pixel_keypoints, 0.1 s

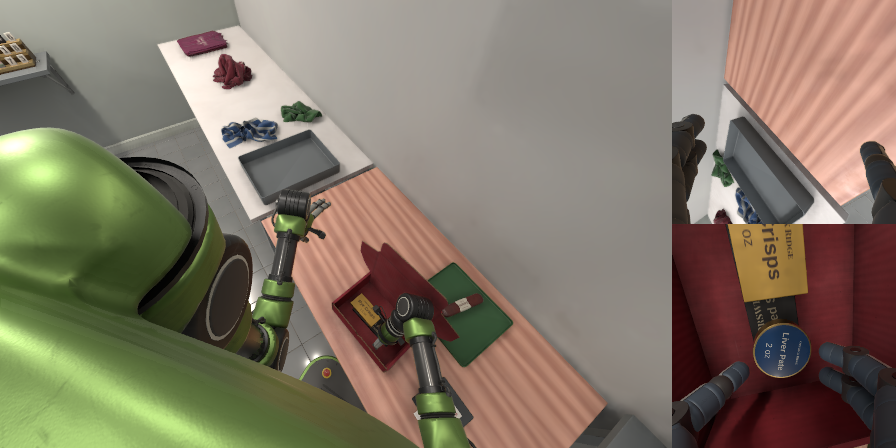R 177 368 882, 11 46 88, 78 -59 21, 59, tips 0 -38 145, 12 38 147, -12 37 147. L -71 -8 906, 31 -8 95, -46 86 22, 126, tips 0 75 145, 12 -74 147, -12 -74 147. Base. Camera 1005, 0 -55 -84

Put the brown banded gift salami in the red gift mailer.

R567675417551689429575668425t500500500i500500500m500500500 L464500499469522499488467499 B500500500
